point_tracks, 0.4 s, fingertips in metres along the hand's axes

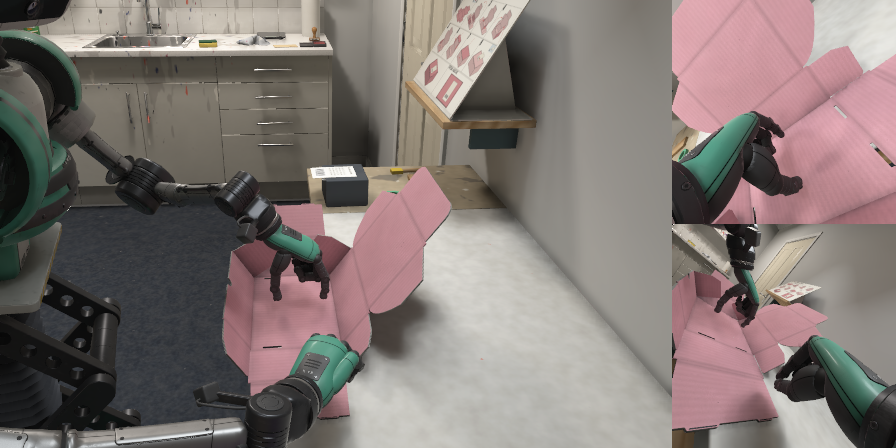R -5 218 838, 27 45 85, 30 -88 37, 0, tips 14 38 125, 17 50 125, 6 44 74, -10 40 66, -21 39 59. L -65 127 1067, -1 90 43, -100 3 -9, 46, tips 15 -5 124, 15 -89 126, 6 -44 75, -10 -40 66, -22 -39 59. Base. Camera 1415, 1 -90 -43
0: (305.1, 352.1, 0.737)
1: (329.5, 380.7, 0.835)
2: (333.6, 367.2, 0.842)
3 thumb: (0.014, 0.038, 0.125)
4 index: (0.017, 0.050, 0.125)
5 middle: (0.006, 0.044, 0.074)
6 ring: (-0.010, 0.040, 0.066)
7 little: (-0.021, 0.039, 0.059)
10: (298.7, 234.1, 1.015)
11: (281.6, 293.0, 1.064)
12: (317.5, 291.6, 1.070)
13 thumb: (0.015, -0.005, 0.124)
14 index: (0.015, -0.089, 0.126)
15 middle: (0.006, -0.044, 0.075)
16 ring: (-0.010, -0.040, 0.066)
17 little: (-0.022, -0.039, 0.059)
base: (0.000, 0.000, 0.000)

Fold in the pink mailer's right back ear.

0: (305.1, 352.1, 0.737)
1: (329.5, 380.8, 0.835)
2: (333.7, 367.3, 0.842)
3 thumb: (0.014, 0.042, 0.124)
4 index: (0.017, 0.051, 0.125)
10: (298.5, 238.7, 1.018)
11: (281.6, 297.3, 1.067)
12: (317.2, 295.8, 1.073)
14 index: (0.016, -0.089, 0.126)
15 middle: (0.006, -0.044, 0.074)
17 little: (-0.021, -0.040, 0.059)
